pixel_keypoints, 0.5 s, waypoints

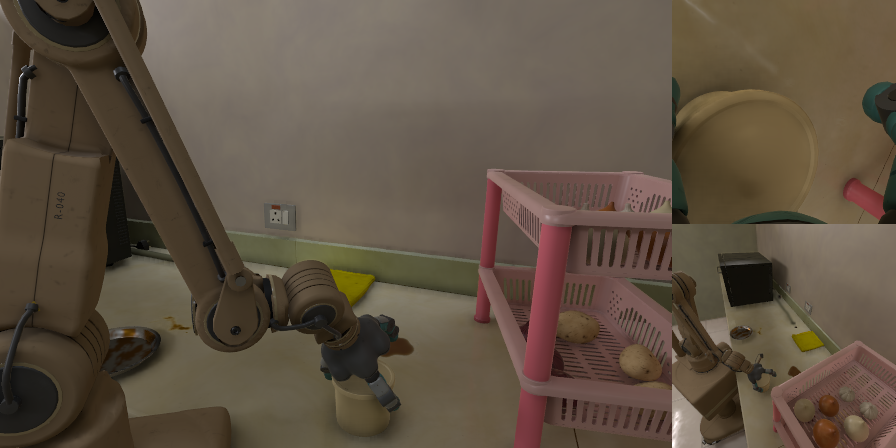R 59 235 644, 42 65 63, 91 -23 -36, 116, tips 0 -78 120, 55 32 120, -56 32 119. Camera 1369, 0 -97 -24

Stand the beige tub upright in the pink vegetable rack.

R505660500506716492566706508t500512503i488494501m514492501
